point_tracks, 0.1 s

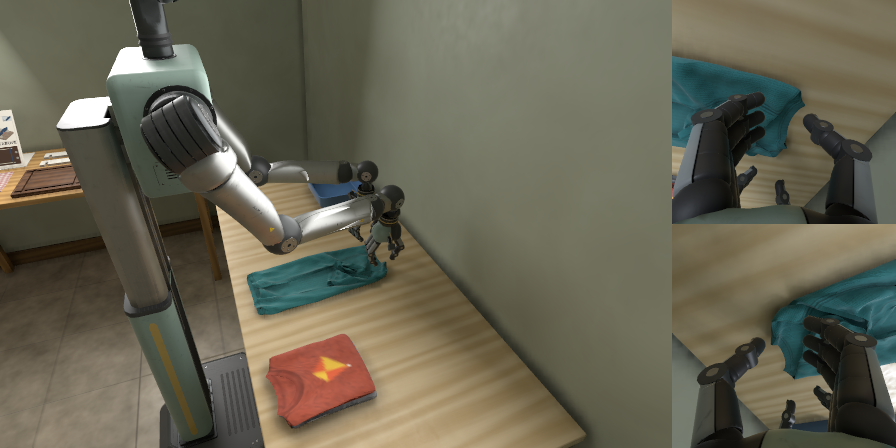R 155 107 1270, -2 78 62, -99 6 -12, 44, tips 0 -31 145, 23 30 147, 0 30 147, -23 30 147. L 104 30 1387, 1 86 52, 87 -27 42, 45, tips 0 32 145, 23 -30 147, 0 -30 147, -23 -30 147. Base. Camera 897, 0 -82 -57
0: (386.2, 227.1, 1.196)
1: (391.7, 254.7, 1.274)
2: (372.7, 256.2, 1.267)
3: (0.000, -0.031, 0.145)
4: (0.023, 0.030, 0.147)
5: (0.000, 0.030, 0.147)
6: (-0.023, 0.030, 0.147)
10: (364.9, 201.7, 1.325)
11: (371.5, 228.8, 1.401)
12: (356.5, 233.8, 1.374)
13: (0.000, 0.032, 0.145)
14: (0.023, -0.030, 0.147)
15: (0.000, -0.030, 0.147)
16: (-0.023, -0.030, 0.147)
base: (0.000, 0.000, 0.000)

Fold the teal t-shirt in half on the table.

0: (386.3, 227.4, 1.203)
1: (391.6, 254.6, 1.283)
2: (372.8, 256.5, 1.273)
10: (365.1, 202.3, 1.326)
11: (371.6, 229.3, 1.402)
12: (356.6, 234.4, 1.374)
15: (0.000, -0.031, 0.147)
16: (-0.023, -0.031, 0.147)
